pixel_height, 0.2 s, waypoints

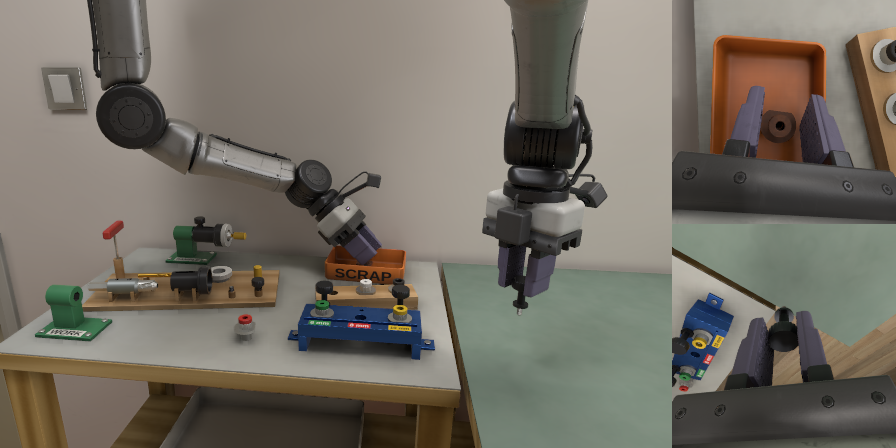R 228 241 530, 0 100 0, 60 0 -80, 24. L 63 334 862, 68 71 -21, -30 1 -95, 34. Base. Camera 385, 0 31 95, 100 0 0

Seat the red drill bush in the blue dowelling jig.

R523277144500500500490 L364242070500506503500 B500500500
